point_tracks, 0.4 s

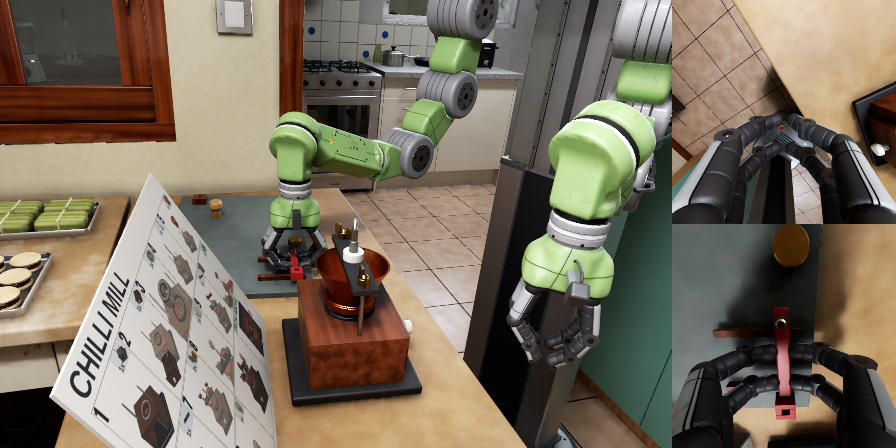R -81 82 944, -4 91 42, 99 -2 15, 9, tips 18 -13 130, 18 12 130, -18 13 130, -18 -13 130. L 257 151 598, -5 91 42, -94 -18 28, 4, tips 18 10 147, 18 -10 147, -18 -10 147, -18 10 147. Base. Camera 490, 5 -91 -42
0: (293.9, 208.4, 0.894)
1: (286.0, 265.3, 0.942)
2: (300.8, 264.7, 0.947)
3: (0.018, -0.013, 0.130)
4: (0.018, 0.012, 0.130)
5: (-0.018, 0.013, 0.130)
6: (-0.018, -0.013, 0.130)
10: (567.0, 260.2, 0.548)
11: (532.8, 342.8, 0.602)
12: (553.5, 347.6, 0.595)
13: (0.018, 0.010, 0.147)
14: (0.018, -0.010, 0.147)
15: (-0.018, -0.010, 0.147)
16: (-0.018, 0.010, 0.147)
base: (0.000, 0.000, 0.000)

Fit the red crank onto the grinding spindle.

0: (298.4, 184.8, 0.849)
1: (292.2, 245.8, 0.897)
2: (302.9, 245.4, 0.900)
3: (0.018, -0.005, 0.125)
4: (0.018, -0.001, 0.123)
5: (-0.018, 0.000, 0.122)
6: (-0.018, 0.001, 0.122)
10: (567.0, 260.3, 0.548)
11: (533.0, 343.0, 0.602)
12: (553.3, 347.7, 0.595)
13: (0.018, 0.010, 0.146)
